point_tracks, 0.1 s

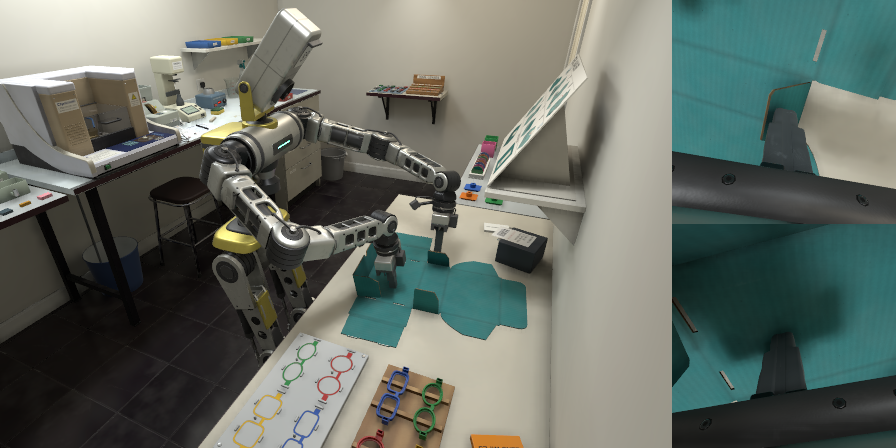R 164 171 1176, 20 83 52, 34 -56 76, 0. L 309 76 1238, -5 95 30, 35 -27 90, 0. Base. Camera 736, -2 -88 -48
0: (386.4, 249.1, 1.114)
1: (391.2, 284.6, 1.169)
2: (392.8, 280.0, 1.184)
10: (441.9, 209.9, 1.201)
11: (437.2, 246.9, 1.247)
12: (436.3, 249.0, 1.229)
base: (0.000, 0.000, 0.000)

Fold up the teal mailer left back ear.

0: (385.5, 256.1, 1.123)
1: (389.7, 291.3, 1.177)
2: (391.3, 286.7, 1.192)
10: (441.3, 218.6, 1.189)
11: (436.5, 255.6, 1.234)
12: (435.7, 257.9, 1.217)
